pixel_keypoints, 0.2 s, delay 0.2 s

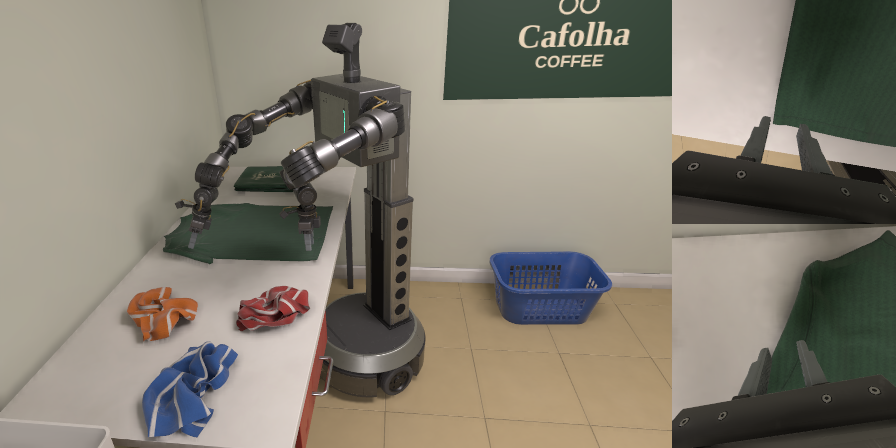R -549 70 1774, -36 85 38, -13 -45 89, 35. L -98 75 1723, 5 88 46, 14 -47 87, 36. Base. Camera 1723, -4 -89 -46

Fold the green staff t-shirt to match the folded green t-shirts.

R367496511357541511360530511 L473498511476534511474546511 B500500500
